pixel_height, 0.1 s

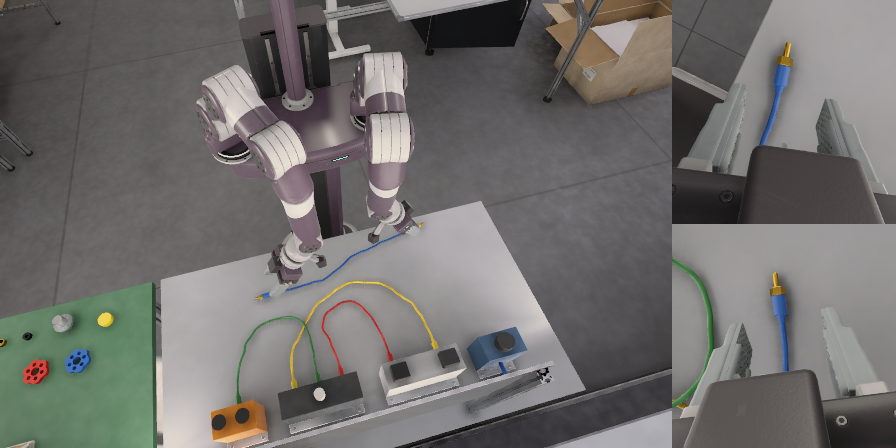R -224 1002 425, -53 83 -17, -32 -1 95, 57. L 173 1006 610, 45 85 27, 51 0 -86, 57. Base. Camera 1073, -4 85 52, 100 5 0

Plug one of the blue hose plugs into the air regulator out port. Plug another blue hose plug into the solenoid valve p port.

R271283063500500500481 L408222061500501500481 B500500500
